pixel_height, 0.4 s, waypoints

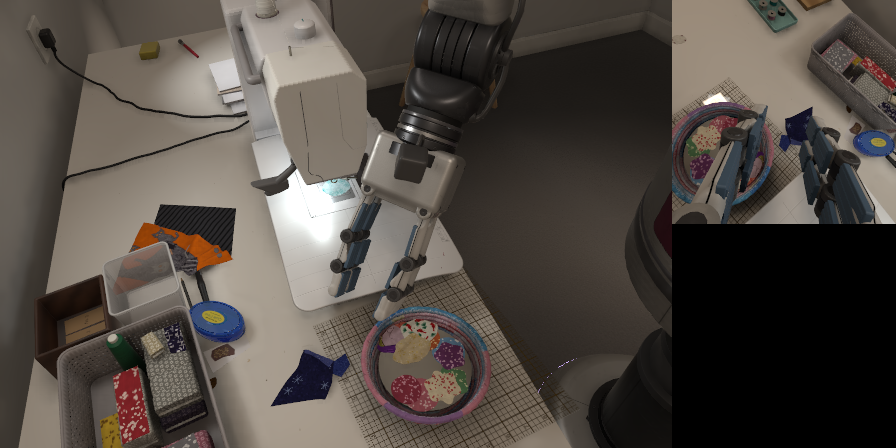R 1 423 318, -39 77 -51, -84 -7 54, 42. Camera 582, -6 71 70, 100 8 0

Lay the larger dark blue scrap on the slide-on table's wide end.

R331323118505564482486
